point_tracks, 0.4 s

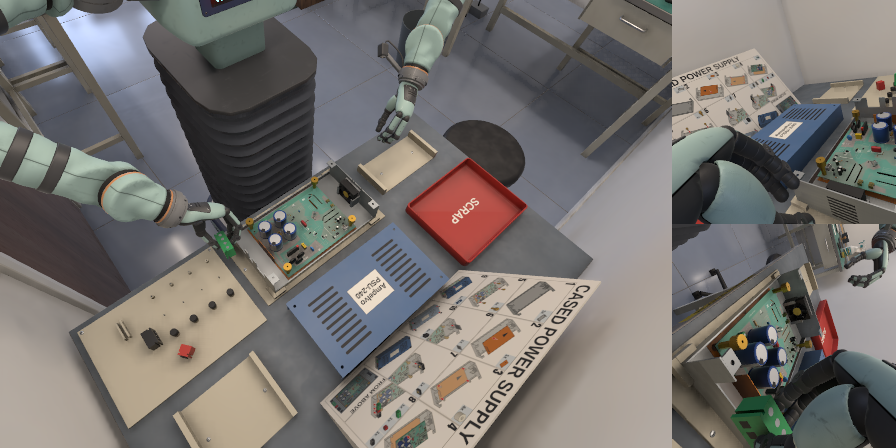R -220 33 679, 16 75 65, 84 -45 31, 15, tips 13 25 105, 18 51 105, 3 53 105. L 103 -207 782, -52 59 62, -16 -78 61, 20, tips 13 -23 104, 18 -56 105, 4 -55 106. Base. Camera 731, 8 -47 -88
0: (197.6, 190.4, 0.602)
1: (214.5, 243.8, 0.674)
2: (231.1, 235.7, 0.685)
3: (0.013, 0.025, 0.105)
4: (0.018, 0.051, 0.105)
5: (0.003, 0.053, 0.105)
10: (415.7, 87.4, 0.708)
11: (378.3, 126.2, 0.794)
12: (382.5, 137.1, 0.770)
13: (0.013, -0.023, 0.104)
14: (0.018, -0.056, 0.105)
15: (0.004, -0.055, 0.106)
base: (0.000, 0.000, 0.000)

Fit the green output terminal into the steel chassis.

0: (210.4, 185.6, 0.622)
1: (232.3, 235.3, 0.698)
2: (240.8, 229.7, 0.705)
3: (0.014, 0.038, 0.101)
4: (0.018, 0.043, 0.102)
5: (0.003, 0.047, 0.103)
10: (415.8, 87.3, 0.708)
11: (378.5, 126.1, 0.794)
12: (382.7, 137.0, 0.770)
13: (0.012, -0.022, 0.105)
15: (0.004, -0.056, 0.106)
